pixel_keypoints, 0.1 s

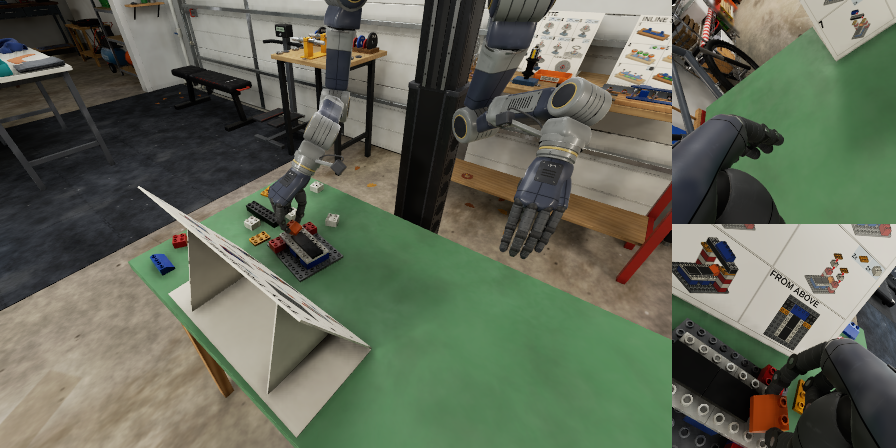R -114 -2 800, 0 77 64, -79 39 -47, 13, tips 12 27 124, 28 64 125, 6 45 63, -10 43 56, -22 41 51. L 341 10 605, 2 77 63, 56 -53 63, 96, tips 15 12 123, 21 -106 124, 4 -106 125, -13 -107 122, -28 -104 102. Base. Camera 563, -2 -77 -63

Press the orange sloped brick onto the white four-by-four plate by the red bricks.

R450439503458497499452501506t509533487i493468484m500500500r500500500l501500501 L700425500 B500500500
